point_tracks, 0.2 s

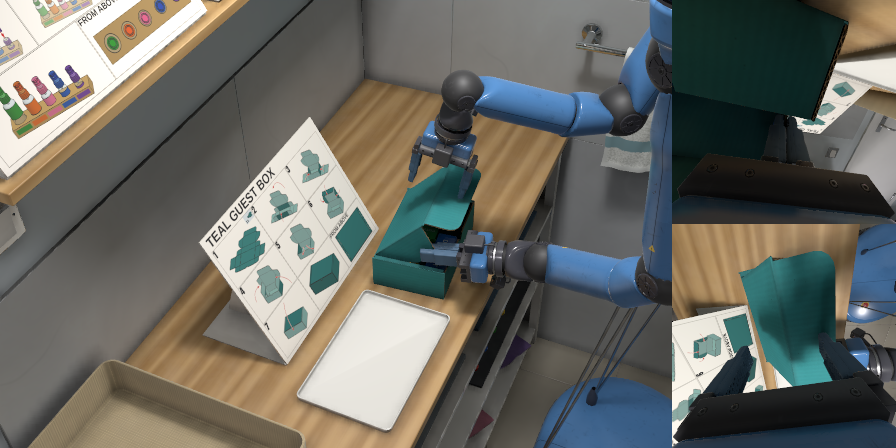R 201 -83 1750, -12 70 71, 92 34 -18, 92. L 180 56 1745, -94 -7 32, -28 70 -66, 5. Base. Camera 1309, -6 -75 -66
0: (449.5, 134.1, 1.665)
1: (410.1, 171.6, 1.760)
2: (464.0, 190.3, 1.740)
10: (487.5, 256.8, 1.706)
11: (425.2, 256.3, 1.736)
12: (427.9, 247.0, 1.753)
base: (0.000, 0.000, 0.000)

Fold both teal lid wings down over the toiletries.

0: (449.3, 133.7, 1.670)
1: (410.2, 171.6, 1.764)
2: (464.0, 190.1, 1.744)
10: (487.7, 256.8, 1.706)
11: (423.4, 262.5, 1.726)
12: (430.2, 240.5, 1.766)
